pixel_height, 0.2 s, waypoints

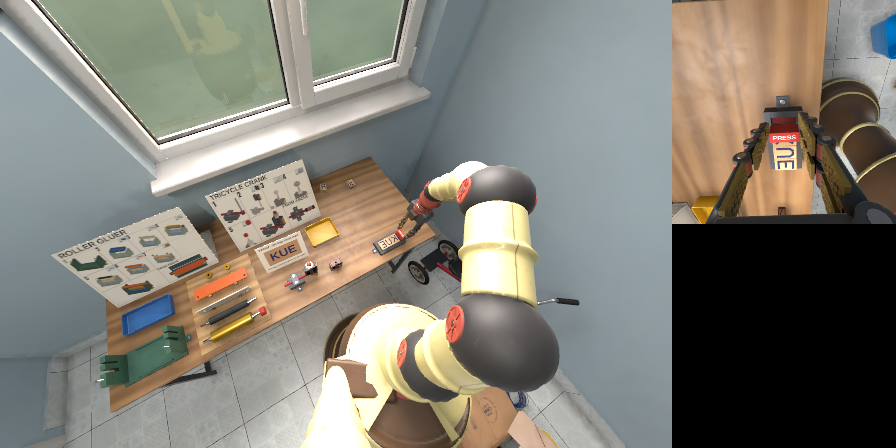R 313 909 465, -15 99 -7, 47 1 -88, 42. Base. Camera 988, 0 88 48, 100 0 0

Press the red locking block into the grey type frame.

R403230074500500500491 B500500500
